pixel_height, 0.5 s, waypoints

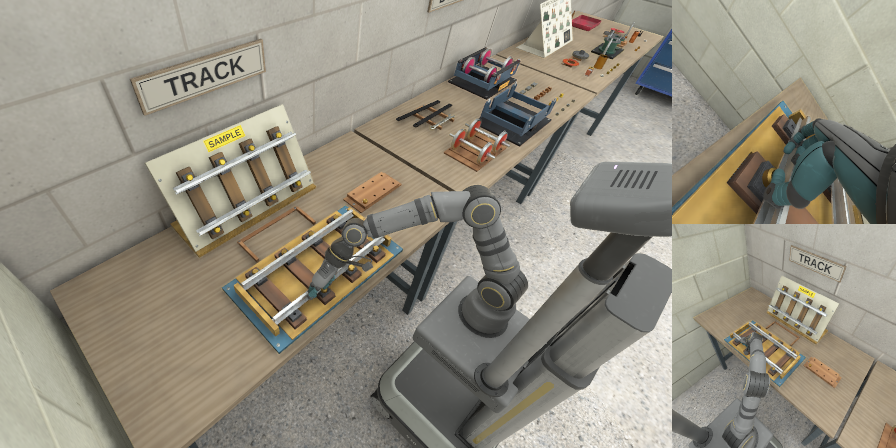R -7 920 572, -12 99 6, -71 -5 -70, 15, tips 13 21 88, 14 60 92, 5 37 62. Base. Camera 969, 3 74 67, 100 -4 0

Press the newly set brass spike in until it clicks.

R318293045500500500504t503496506i500500500m500500500 B499500500
